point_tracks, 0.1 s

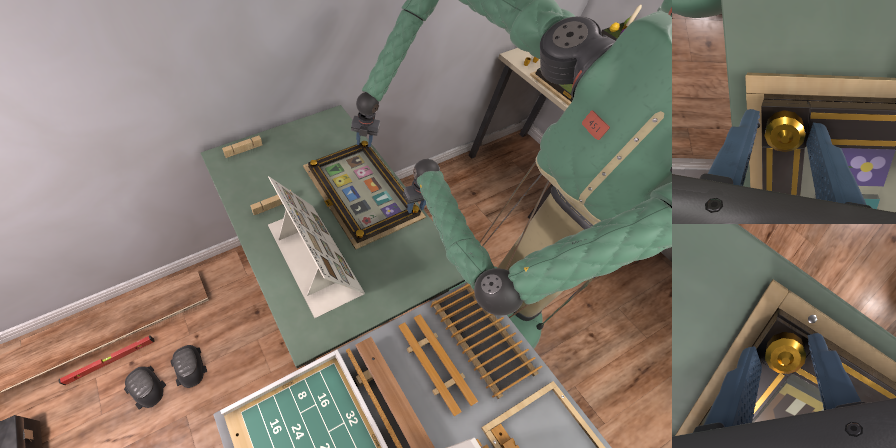R 122 -352 1706, 0 56 83, 96 23 -15, 39. L 306 -62 1511, 0 56 83, -96 23 -16, 40. Base. Camera 1267, 1 -56 -83
0: (365.0, 120.1, 1.607)
1: (356.6, 140.2, 1.711)
2: (369.8, 142.9, 1.702)
10: (420.7, 187.1, 1.412)
11: (407.6, 208.6, 1.507)
12: (422.0, 205.2, 1.516)
base: (0.000, 0.000, 0.000)

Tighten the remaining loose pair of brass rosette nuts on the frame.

0: (365.3, 120.2, 1.606)
1: (356.9, 142.7, 1.702)
2: (370.0, 140.5, 1.710)
10: (420.6, 187.1, 1.411)
11: (409.8, 211.3, 1.499)
12: (419.7, 202.7, 1.522)
base: (0.000, 0.000, -0.001)
